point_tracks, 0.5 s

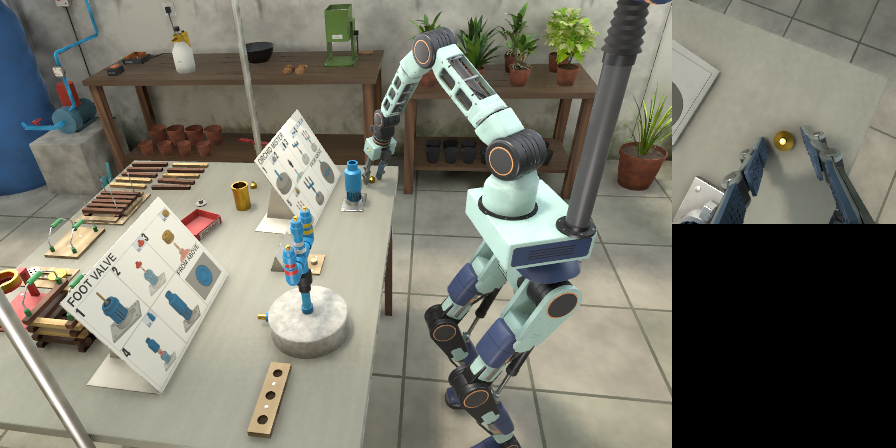R 138 -178 1833, -11 62 77, 86 -33 39, 47. Base. Camera 915, -6 -83 -56
0: (377.4, 152.1, 1.740)
1: (364.3, 178.2, 1.820)
2: (379.2, 173.0, 1.846)
base: (0.000, 0.000, 0.000)

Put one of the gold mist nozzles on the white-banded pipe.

0: (377.5, 152.1, 1.740)
1: (367.4, 177.1, 1.826)
2: (376.1, 174.0, 1.841)
